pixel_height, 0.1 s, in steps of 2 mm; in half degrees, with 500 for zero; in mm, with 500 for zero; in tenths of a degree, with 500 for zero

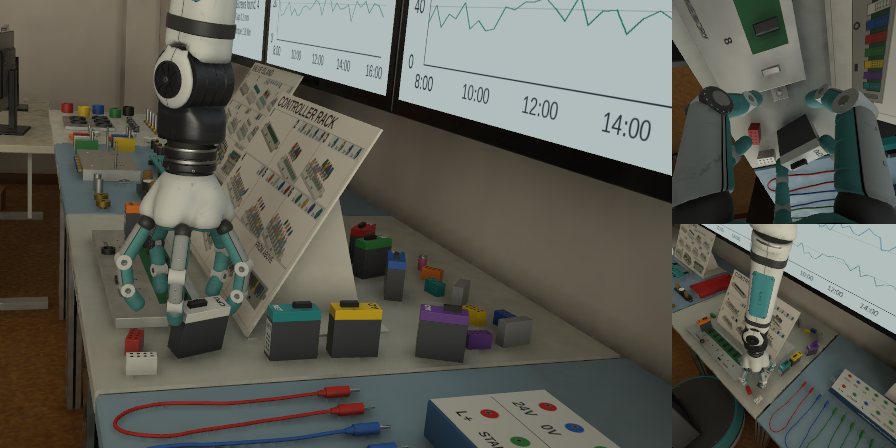R -150 323 899, 0 100 0, 65 0 -76, 94, tips 0 -53 147, 50 -16 147, 35 43 147, -35 43 147, -50 -16 147. Base. Camera 1160, 2 24 97, 100 -9 0

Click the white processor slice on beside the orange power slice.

R182295418500500500499t500500500i501500500m494503500r507503500l499500500 B500500500
